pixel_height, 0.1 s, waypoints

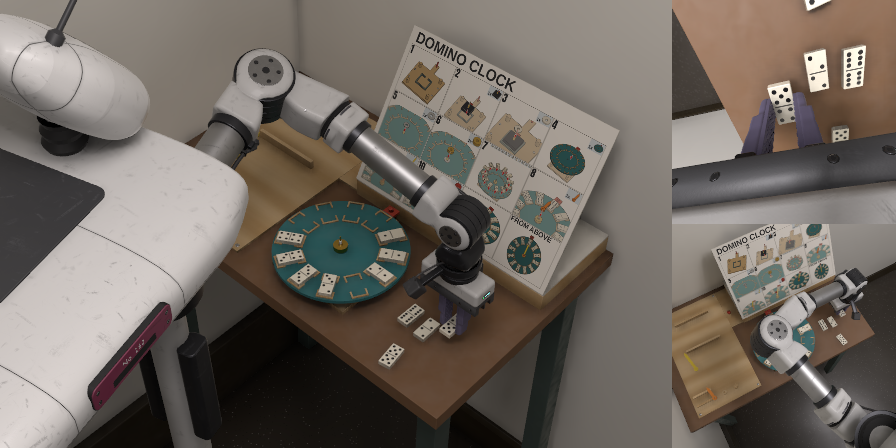R 167 1381 1168, 0 100 0, -72 0 69, 21. Base. Camera 1422, -1 70 71, 100 2 0

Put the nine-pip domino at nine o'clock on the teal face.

R451306070500502500479 B499500500
